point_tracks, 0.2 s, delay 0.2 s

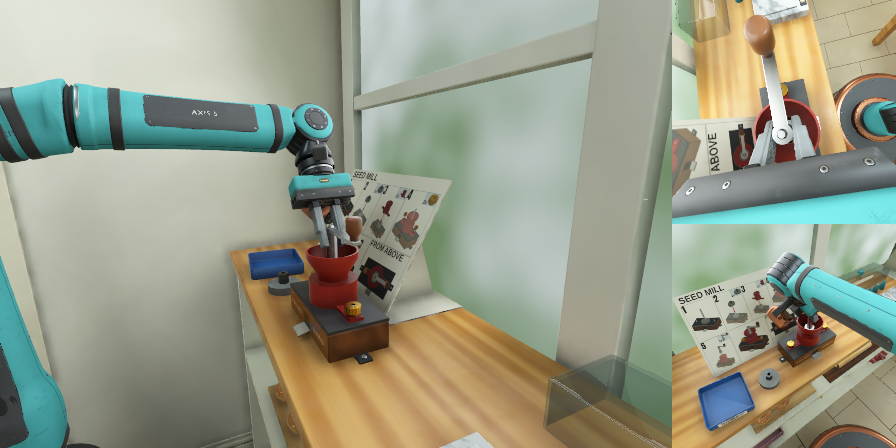R -6 29 625, 22 94 -26, -92 11 -38, 22. Camera 334, -3 -98 -22
0: (317.7, 178.5, 0.656)
1: (342.1, 237.9, 0.633)
2: (320.6, 240.8, 0.617)

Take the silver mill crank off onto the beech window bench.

0: (316.5, 142.9, 0.642)
1: (338.4, 202.5, 0.616)
2: (322.5, 204.0, 0.605)
